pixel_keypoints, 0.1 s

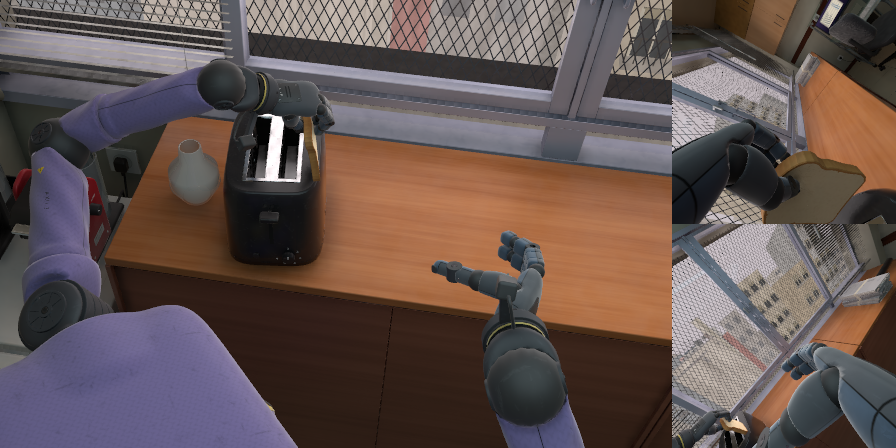R 161 38 896, -55 -43 71, 83 -22 51, 83, tips 17 -11 104, 26 92 107, 7 92 107. L -39 -164 1311, 19 30 94, -96 26 11, 3, tips 17 -28 106, 26 -47 107, 7 -47 107. Camera 1176, 2 -67 -74

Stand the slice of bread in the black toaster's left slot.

R718629500 L439278514446335512456332513t500499500i500500499m500500500
